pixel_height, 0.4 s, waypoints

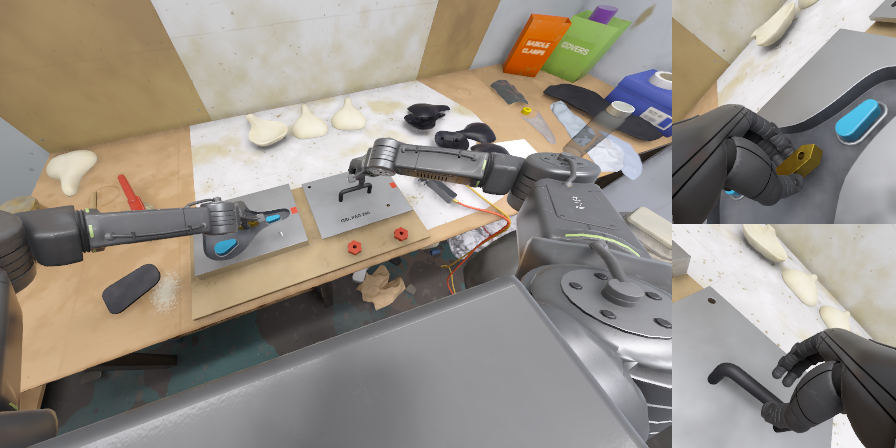R 66 528 483, 0 100 0, -35 0 94, 25, tips 13 21 104, 20 58 105, 5 58 105, -9 34 55, -18 33 50. L -272 579 365, -1 100 1, 31 2 -95, 12, tips 13 -25 104, 20 -51 105, 5 -50 105, -8 -36 47, -18 -35 43. Camera 637, 0 85 53, 100 0 0

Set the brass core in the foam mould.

R356181109500500500499t500500500i500500500m500500500l500500500 L247223051500500500504t500502500i500497500m500497500r500500500l501501501
